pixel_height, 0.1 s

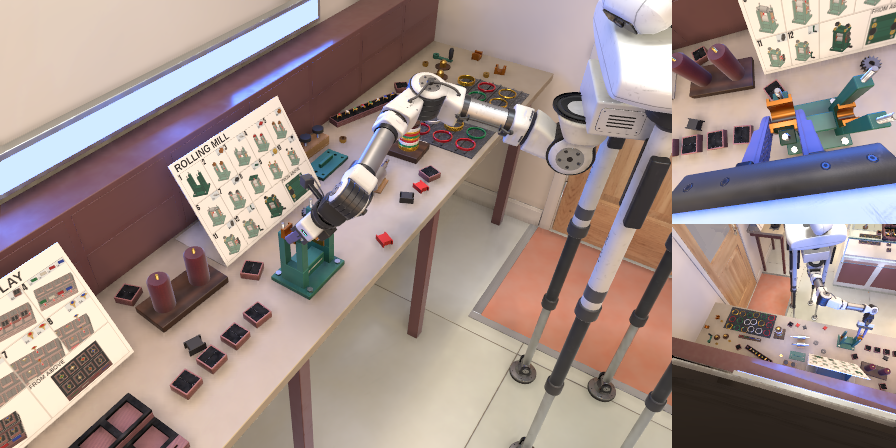R -93 928 1019, -53 76 37, 56 0 83, 31. Base. Camera 1110, 0 66 75, 100 0 0

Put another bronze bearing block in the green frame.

R295234177500500500469
